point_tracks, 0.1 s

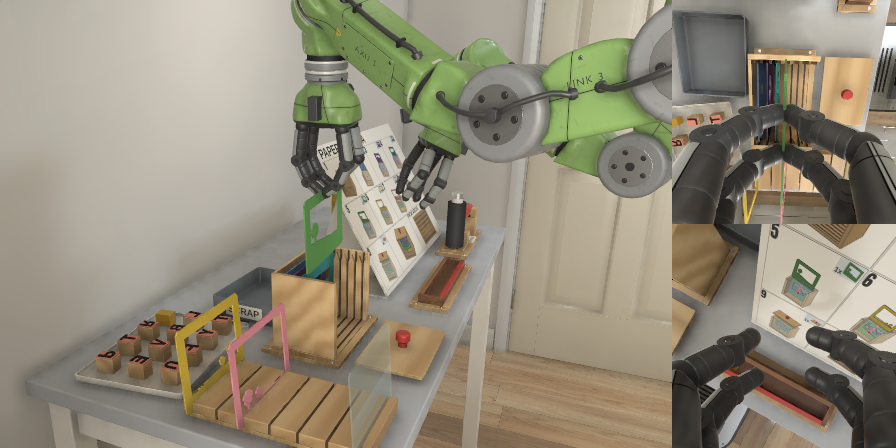R 142 -55 1037, -43 88 21, -11 -29 95, 34, tips 18 -25 147, 18 25 147, -18 25 147, -18 -25 147. L -12 -57 827, 1 93 37, 92 13 -36, 0, tips 19 5 145, 18 -5 145, -18 -6 146, -18 5 146. Base. Camera 427, 1 -96 -29
0: (442.5, 133.7, 1.011)
1: (415.6, 196.7, 1.011)
2: (408.5, 189.8, 1.063)
3: (0.018, -0.025, 0.147)
4: (0.018, 0.025, 0.147)
5: (-0.018, 0.025, 0.147)
6: (-0.018, -0.025, 0.147)
10: (325.9, 101.6, 0.783)
11: (333.4, 184.7, 0.823)
12: (320.9, 183.2, 0.831)
13: (0.019, 0.005, 0.145)
14: (0.018, -0.005, 0.145)
15: (-0.018, -0.006, 0.146)
16: (-0.018, 0.005, 0.146)
base: (0.000, 0.000, 0.000)

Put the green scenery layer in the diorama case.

0: (442.6, 133.6, 1.011)
1: (415.8, 196.6, 1.010)
2: (408.6, 189.6, 1.062)
3: (0.018, -0.025, 0.146)
10: (324.9, 109.0, 0.784)
11: (332.3, 191.7, 0.824)
12: (319.9, 190.2, 0.832)
13: (0.019, -0.025, 0.122)
14: (0.018, 0.039, 0.107)
15: (-0.018, 0.039, 0.107)
16: (-0.018, -0.040, 0.107)
